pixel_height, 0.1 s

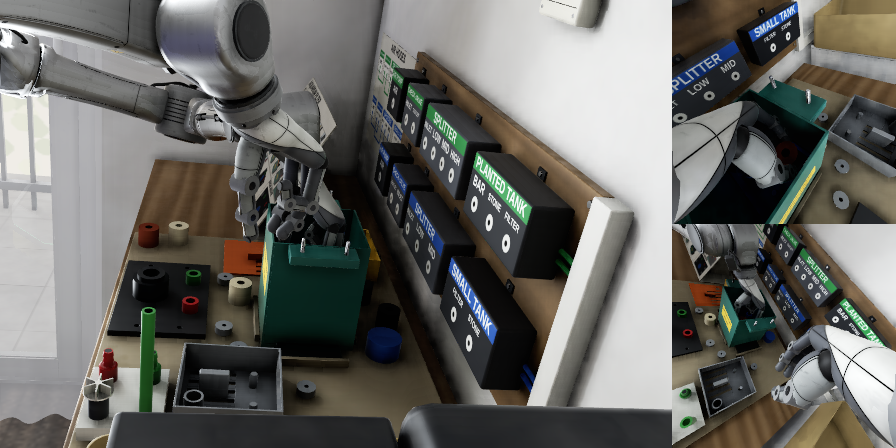R -33 311 672, -7 100 -5, 74 8 67, 22, tips 15 31 135, 25 70 136, 7 69 136, -11 44 71. L 7 489 920, -28 94 -20, -91 -19 37, 30, tips 15 -28 134, 26 -74 135, 7 -75 135, -11 -47 60. Base. Camera 623, 6 40 91, 99 -14 0

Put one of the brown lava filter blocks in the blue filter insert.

R265224313t500500500i500500500m500500500r500500499 L293282106500500499485t500484496i499508498m500508497r500500500
